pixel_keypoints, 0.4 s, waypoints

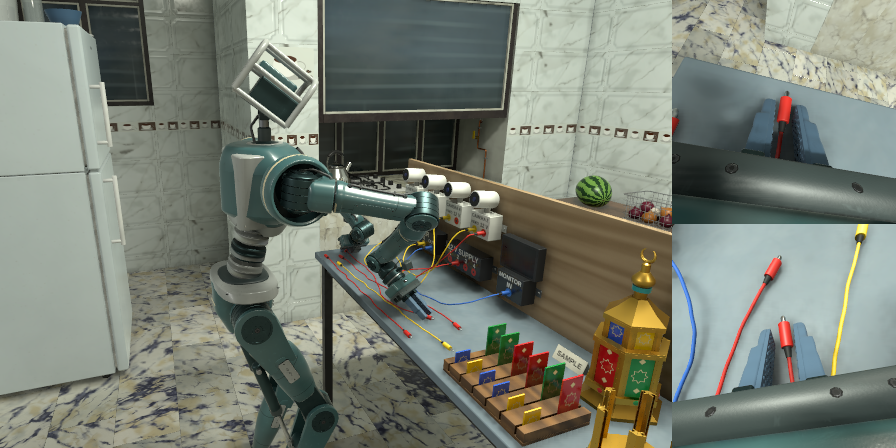R 262 262 1385, 63 72 -29, -62 24 -75, 21. L 40 101 1923, -31 37 88, 92 -11 37, 19. Base. Camera 663, 0 -96 -29

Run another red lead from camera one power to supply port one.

R560586500589631495586635506 L519522501511536499506538503 B500500500
